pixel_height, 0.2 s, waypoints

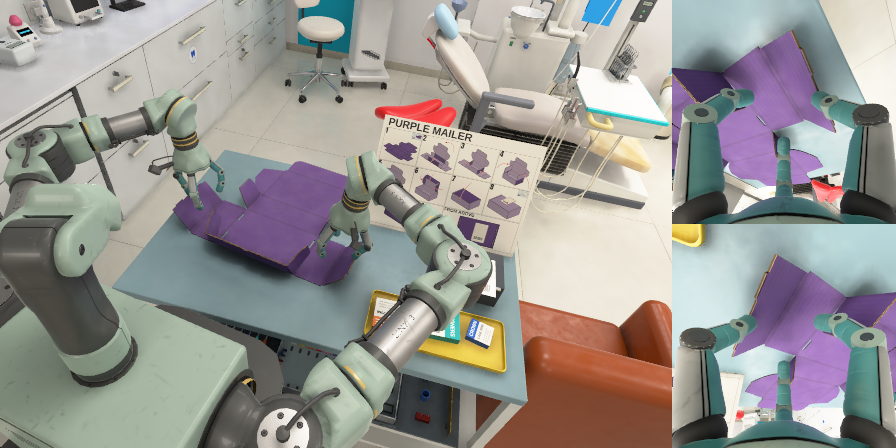R 71 733 687, -13 99 6, -91 -14 40, 74, tips 0 -43 146, 40 23 147, -40 23 146. L -291 733 846, 12 99 -5, -91 13 39, 74, tips 0 43 146, 40 -23 147, -40 -23 147. Base. Camera 809, 6 69 72, 100 -9 0

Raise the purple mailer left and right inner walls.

R340246075503500507485t500510499i500500500m500500500 L200193076497501494493t500490499i500500500m500500500 B500500500
